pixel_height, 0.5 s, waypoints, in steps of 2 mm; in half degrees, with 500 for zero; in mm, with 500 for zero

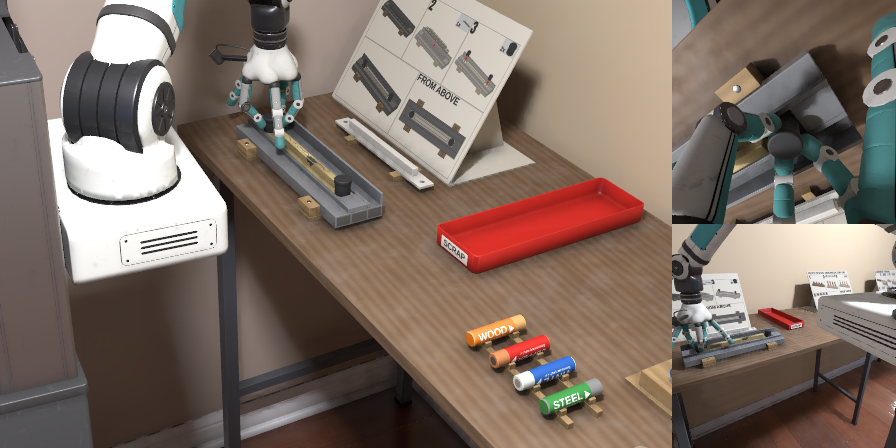R -100 896 1865, 0 100 0, 87 0 49, 21, tips 0 -18 145, 100 -32 140, 12 16 146, -11 15 145, -100 -32 140. Camera 1812, 1 51 86, 100 -2 0

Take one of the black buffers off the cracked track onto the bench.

R270115462500500500485t500523484i490503505m485482486r513483487l510503505
